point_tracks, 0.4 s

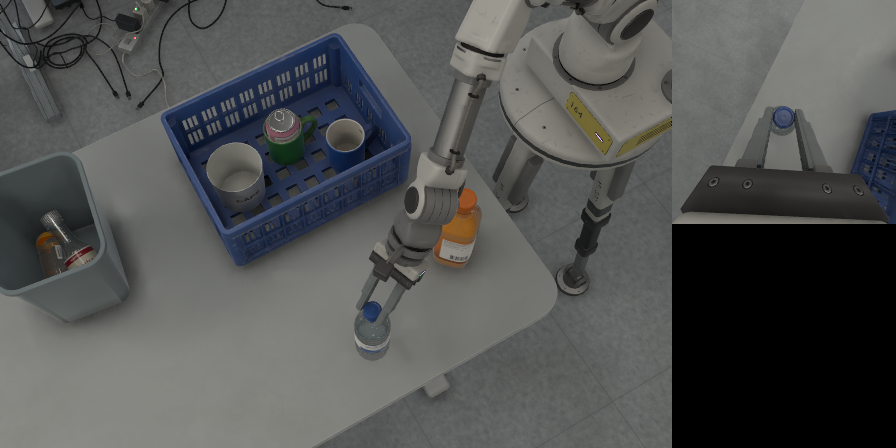R 60 143 1278, -33 72 61, -75 -59 30, 30. Camera 1439, -4 -41 -91
0: (398.6, 259.3, 1.205)
1: (382.9, 319.2, 1.271)
2: (359.6, 300.1, 1.286)

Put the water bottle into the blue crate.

0: (401.4, 236.1, 1.136)
1: (377.0, 295.0, 1.205)
2: (367.2, 287.1, 1.211)
